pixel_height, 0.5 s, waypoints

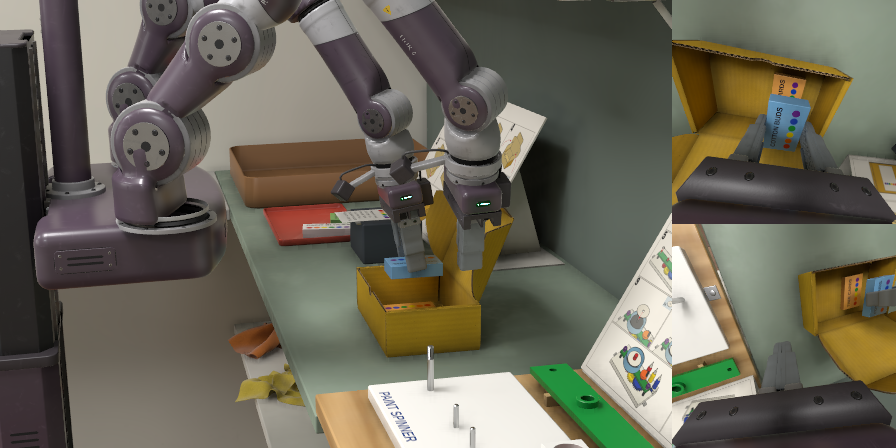R 164 417 1385, 1 96 27, -17 -26 95, 0. L 104 485 1625, 17 98 3, -17 -1 99, 48. Base. Camera 584, -1 26 97, 100 2 0

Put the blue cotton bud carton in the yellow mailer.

R469258167500500500505 L408291044500500500490 B500500500
